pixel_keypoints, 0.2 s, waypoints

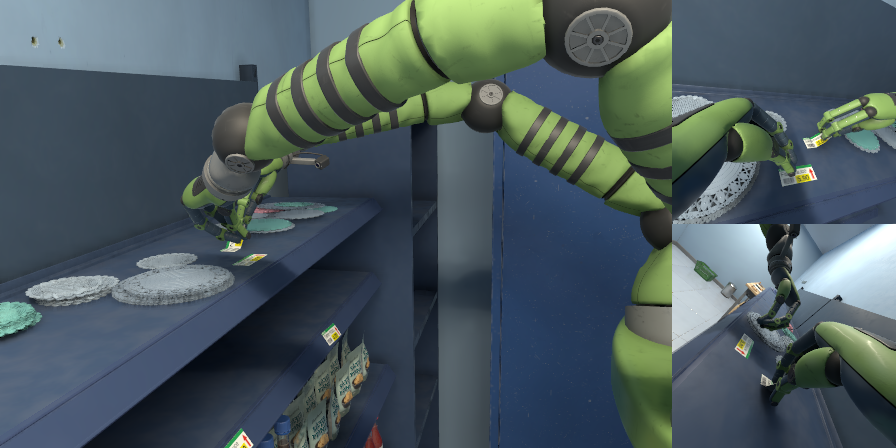R -170 4 1009, -35 93 -12, -28 -23 -93, 8, tips 15 28 147, 23 52 144, 6 51 144. L -147 12 867, 24 55 80, 95 3 -30, 0, tips 15 -35 146, 23 -45 144, 6 -45 144. Camera 1382, -4 -98 -20

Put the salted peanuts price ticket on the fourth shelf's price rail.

R429409503407503499402499507t500504500i500494500m500494500 L370438500t500496500i500502499m500501500
